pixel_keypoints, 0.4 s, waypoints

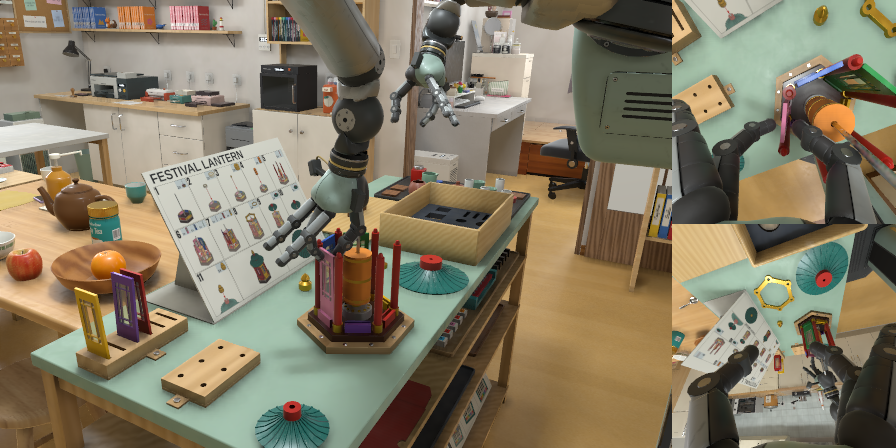R 168 -241 1240, -33 94 -7, 75 22 -63, 59, tips 0 -39 145, 23 102 130, 0 37 146, -23 102 129. L -11 45 914, -18 87 45, 86 -8 51, 18, tips 0 18 144, 23 -101 130, 0 -17 146, -23 -100 132. Base. Camera 1310, 1 -94 -33

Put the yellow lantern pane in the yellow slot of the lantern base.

Rt500500500i500500500m500500500r500500501 L506439499503535500481538498t500501500i500499499m500500500r500497497 B500500500
